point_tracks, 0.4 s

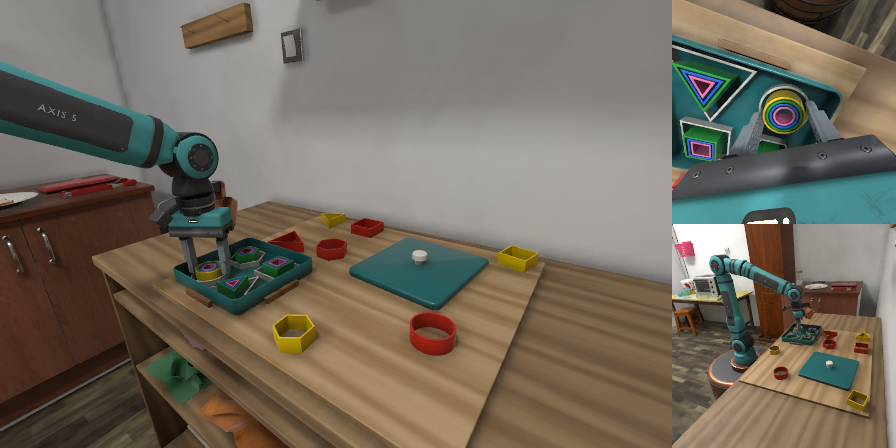R -259 87 670, 4 94 34, -99 -1 15, 60. Base. Camera 340, -5 -94 -34
0: (197.3, 209.5, 0.629)
1: (226.7, 265.9, 0.664)
2: (190.4, 264.8, 0.676)
base: (0.000, 0.000, 0.000)

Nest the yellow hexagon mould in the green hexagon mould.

0: (195.9, 194.6, 0.614)
1: (225.9, 253.4, 0.649)
2: (189.1, 252.2, 0.662)
